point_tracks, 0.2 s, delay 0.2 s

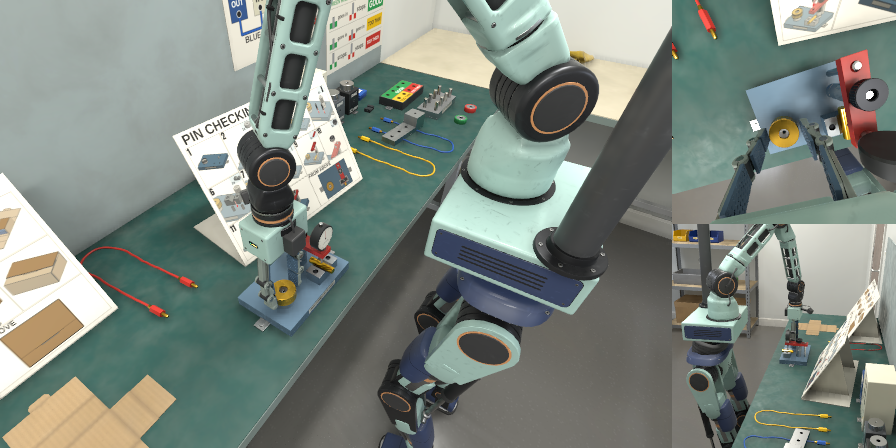R -100 117 708, -2 73 68, 59 -55 60, 55. Base. Camera 636, 1 -73 -68
0: (275.8, 240.6, 0.626)
1: (267.7, 299.0, 0.686)
2: (294.6, 273.2, 0.731)
base: (0.000, 0.000, 0.000)

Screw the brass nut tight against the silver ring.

0: (275.9, 241.1, 0.626)
1: (287.0, 301.7, 0.683)
2: (277.6, 271.0, 0.734)
